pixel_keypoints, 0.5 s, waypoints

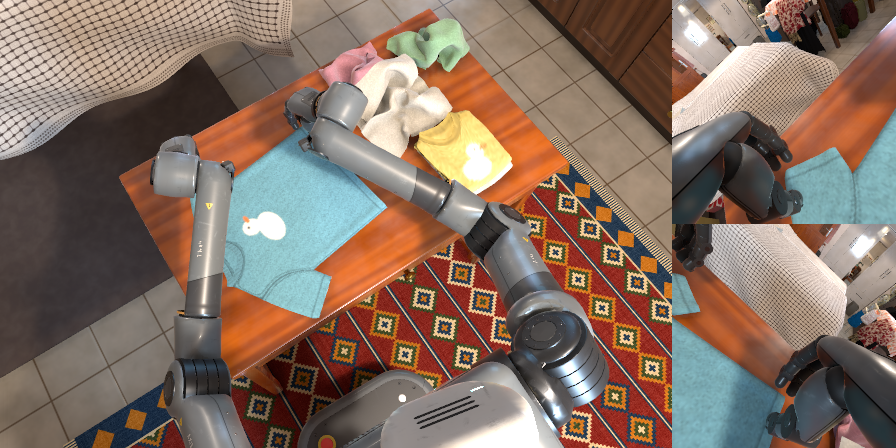R -65 -201 1173, 1 36 93, -65 -71 28, 29, tips 17 24 123, 26 70 125, 6 70 125, -15 70 121. L -291 -111 1141, 1 36 93, 35 87 -34, 33, tips 17 -22 123, 26 -72 124, 6 -72 124, -15 -73 121. Base. Camera 1834, -1 -36 -93

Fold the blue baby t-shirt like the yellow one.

R464323529476381526460356527t500500500i500500500m500500500r500500500 L349387531366442529360414527t501500500i500500500m500500500r500500500
